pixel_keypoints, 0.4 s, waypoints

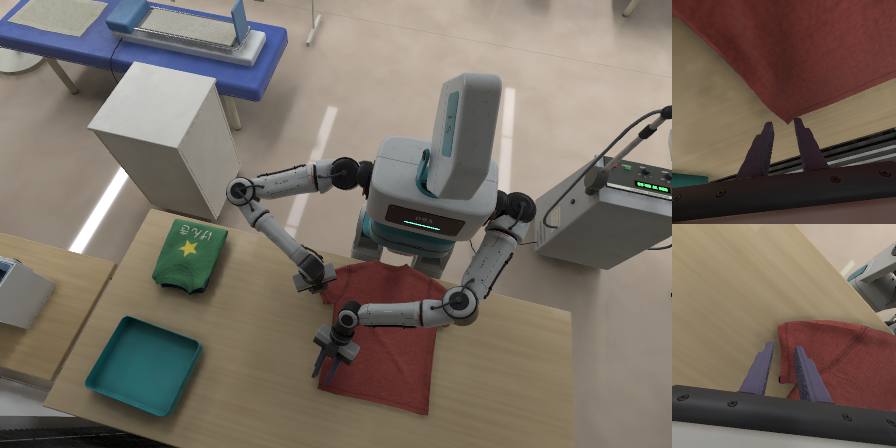R -60 222 1333, 4 38 92, 95 -31 8, 33. L -46 477 1197, -34 85 40, 84 47 -29, 33. Base. Camera 2100, 2 -46 -89

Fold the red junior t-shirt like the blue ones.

R479582511 L498687511491735511478720511 B500500500
